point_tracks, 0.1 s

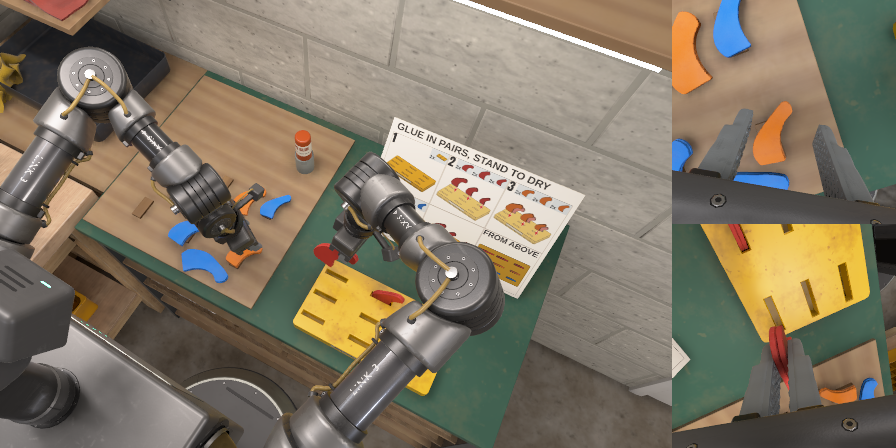R 22 64 1026, -19 52 83, -58 63 -52, 9. L -192 25 1095, 18 22 96, 50 81 -29, 52. Base. Camera 1116, 1 -44 -90
0: (358.7, 223.9, 0.926)
1: (349.5, 249.0, 1.033)
2: (341.8, 258.0, 1.019)
10: (227.8, 222.0, 0.980)
11: (256.4, 247.5, 1.085)
12: (241.7, 221.0, 1.106)
base: (0.000, 0.000, 0.000)

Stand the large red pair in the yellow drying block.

0: (359.1, 234.2, 0.918)
1: (356.0, 255.5, 1.029)
2: (349.4, 265.7, 1.017)
10: (224.8, 221.7, 0.994)
11: (250.3, 250.2, 1.096)
12: (233.0, 226.3, 1.118)
